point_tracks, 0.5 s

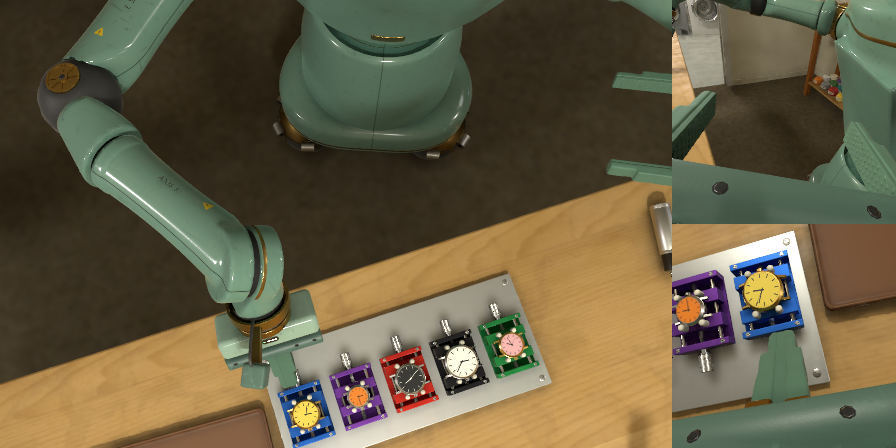R -60 187 780, 16 71 69, -96 28 -7, 0. L 339 -120 745, -97 -15 19, 21 -91 36, 110. Camera 1640, 0 -24 -97
0: (262.8, 315.2, 0.698)
1: (293.9, 371.7, 0.781)
2: (278.4, 376.5, 0.779)
10: (731.8, 134.7, 0.722)
11: (624.0, 76.6, 0.768)
12: (618.1, 170.3, 0.722)

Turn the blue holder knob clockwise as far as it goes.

0: (249.8, 310.3, 0.677)
1: (282.3, 368.7, 0.761)
2: (266.2, 373.6, 0.759)
10: (730.7, 135.5, 0.722)
11: (622.9, 77.3, 0.768)
12: (617.0, 171.1, 0.722)
